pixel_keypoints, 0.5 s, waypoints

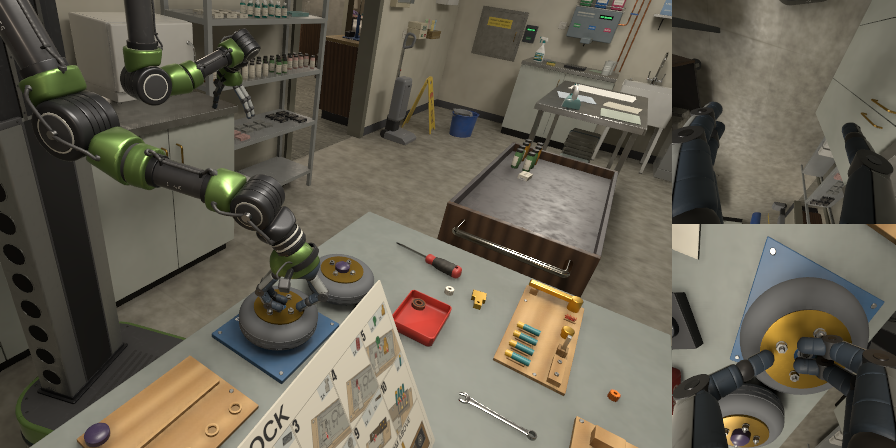R -88 165 838, -12 86 50, -99 -14 0, 20, tips 0 -18 129, 12 21 130, -12 16 130. L -361 -401 1504, -5 79 61, -91 -28 29, 126, tips 0 75 145, 12 -74 147, -12 -74 147. Base. Camera 648, 12 -86 -50

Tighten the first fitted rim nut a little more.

R459540490463618491446615491t500500500i500496501m500501500 L393276500379321500414334500 B500500500
